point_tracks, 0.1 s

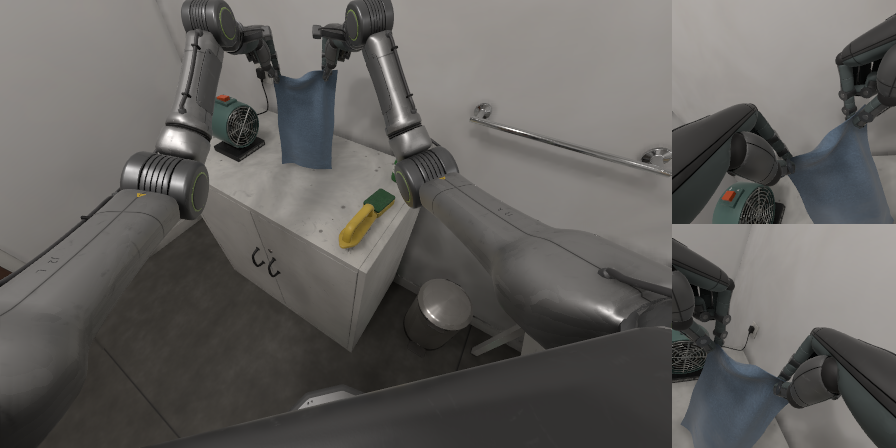R -29 -432 723, -26 33 91, -19 -94 29, 0, tips 18 47 148, 20 61 149, 7 53 75, -12 51 67, -26 49 61. L -169 -426 719, 21 31 93, -6 95 -30, 0, tips 18 -43 149, 20 -59 149, 8 -54 75, -12 -51 66, -26 -50 60. Camera 611, 0 -64 -77
0: (335.7, 28.1, 0.614)
1: (325.4, 74.1, 0.720)
2: (324.2, 68.7, 0.726)
3: (0.018, 0.047, 0.148)
4: (0.020, 0.061, 0.149)
5: (0.007, 0.053, 0.075)
6: (-0.012, 0.051, 0.067)
7: (-0.026, 0.049, 0.061)
10: (253.5, 29.8, 0.608)
11: (274.7, 75.4, 0.716)
12: (275.7, 69.9, 0.722)
13: (0.018, -0.043, 0.149)
14: (0.020, -0.059, 0.149)
15: (0.008, -0.054, 0.075)
16: (-0.012, -0.051, 0.066)
17: (-0.026, -0.050, 0.060)

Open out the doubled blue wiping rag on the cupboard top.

0: (333.9, 26.4, 0.640)
1: (323.3, 68.9, 0.749)
2: (322.1, 63.4, 0.753)
3: (0.023, 0.089, 0.127)
4: (0.028, 0.020, 0.125)
5: (0.007, 0.053, 0.076)
10: (253.7, 28.4, 0.629)
11: (274.0, 70.7, 0.741)
12: (274.6, 65.0, 0.745)
13: (0.023, -0.088, 0.127)
14: (0.028, -0.020, 0.125)
